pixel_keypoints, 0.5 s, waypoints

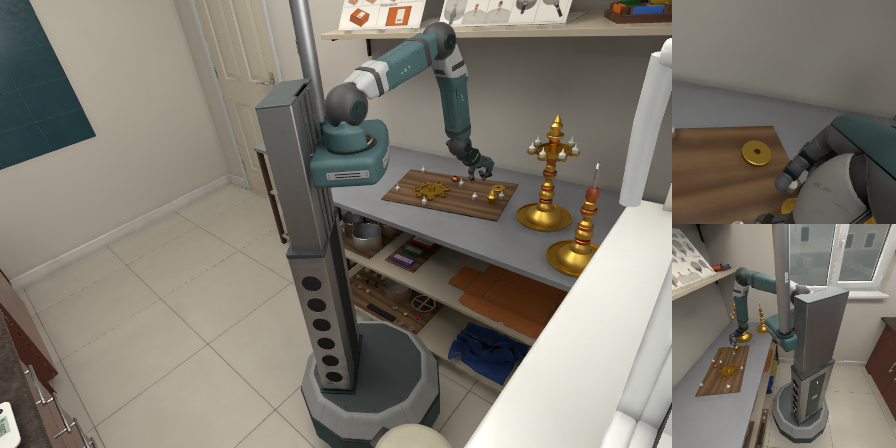R 541 -171 1531, 9 63 77, 97 -23 7, 15, tips 15 26 124, 15 68 126, 7 44 74. Base. Camera 865, -15 -83 -53

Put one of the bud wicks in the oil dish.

R644419533635453531641451531t500501500i500500500m499500500 B500500500
